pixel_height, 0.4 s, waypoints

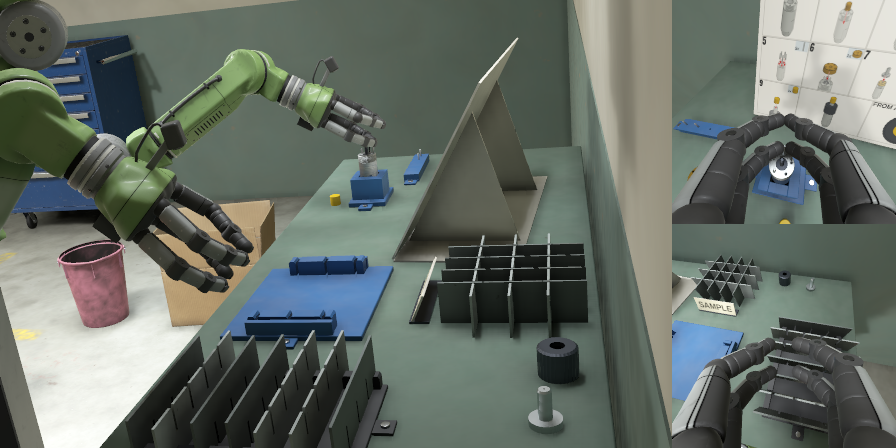R -151 301 807, 71 71 -2, -2 0 -100, 17, tips 18 -16 146, 18 17 146, -18 17 146, -18 -17 146. L 28 337 1499, 85 53 -6, -7 0 -100, 0, tips 18 7 146, 18 -7 146, -18 -7 146, -18 9 147. Base. Camera 469, -4 32 95, 99 12 0

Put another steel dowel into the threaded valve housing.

R227262166500500500501t500499501i500500501m500500501r500500501 L373132129500500500501t500499500i500503499m500504498r500496498 B500500500
